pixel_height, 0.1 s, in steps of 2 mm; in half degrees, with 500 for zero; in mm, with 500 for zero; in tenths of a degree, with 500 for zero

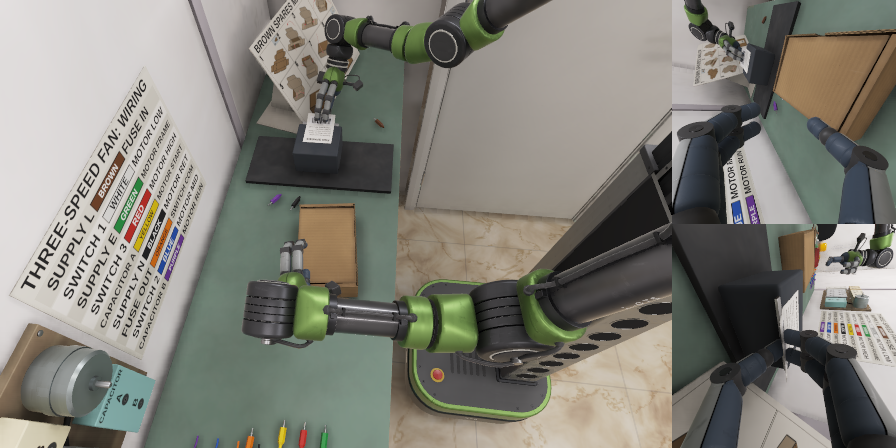R -64 753 812, -28 33 -90, -4 -94 -34, 0, tips 0 -5 144, 12 7 146, -12 6 146. L -94 698 344, 3 50 87, 17 85 -49, 49, tips 0 34 145, 12 -33 146, -12 -33 147. Base. Camera 1706, -3 85 53, 100 4 0

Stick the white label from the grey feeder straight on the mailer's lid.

R321114479501500500500t500522486i500481490m500481490 L300260504500500500501t500500500i500500500m500500500 B500500500
